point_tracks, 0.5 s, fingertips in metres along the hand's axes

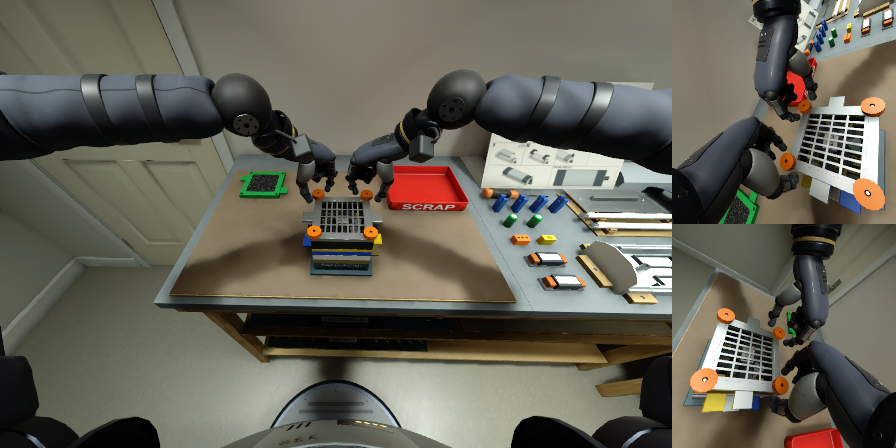R 66 -66 480, 0 66 75, -90 -33 29, 22, tips 15 21 124, 15 72 125, 6 43 74, -10 40 66, -22 39 59. L -37 -69 480, -1 67 74, -73 51 -46, 21, tips 15 -22 124, 15 -73 126, 7 -43 74, -10 -40 66, -22 -39 59. Base. Head 0 48. Camera 466, 0 -67 -74
0: (372.8, 139.3, 0.390)
1: (374.9, 194.8, 0.474)
2: (356.7, 189.3, 0.486)
3 thumb: (0.015, 0.021, 0.124)
4 index: (0.015, 0.072, 0.125)
5 middle: (0.006, 0.043, 0.074)
6 ring: (-0.010, 0.040, 0.066)
7 little: (-0.022, 0.039, 0.059)
10: (314.0, 137.6, 0.391)
11: (310.1, 195.2, 0.471)
12: (324.9, 186.7, 0.490)
13 thumb: (0.015, -0.022, 0.124)
14 index: (0.015, -0.073, 0.126)
15 middle: (0.007, -0.043, 0.074)
16 ring: (-0.010, -0.040, 0.066)
17 little: (-0.022, -0.039, 0.059)
base: (0.000, 0.000, 0.000)
head: (-0.002, 0.837)

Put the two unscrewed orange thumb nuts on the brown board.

0: (372.0, 139.3, 0.390)
1: (368.9, 198.5, 0.466)
2: (361.9, 186.3, 0.493)
5 middle: (0.006, 0.044, 0.073)
10: (313.6, 137.3, 0.392)
11: (307.9, 189.9, 0.483)
12: (327.1, 191.0, 0.480)
13 thumb: (0.015, -0.022, 0.125)
14 index: (0.015, -0.072, 0.126)
16 ring: (-0.010, -0.041, 0.065)
